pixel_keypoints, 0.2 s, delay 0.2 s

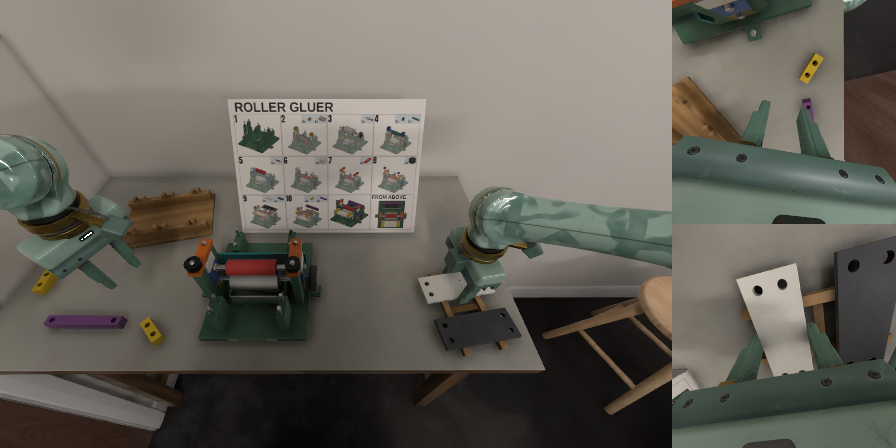R 246 123 574, 0 66 75, 16 74 -65, 55. L -362 79 469, 0 66 75, -45 67 -59, 35. Base. Head 0 49. Camera 535, 0 -66 -75

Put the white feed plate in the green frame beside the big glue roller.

R643531476612564475627606485 L234498500 B500500500
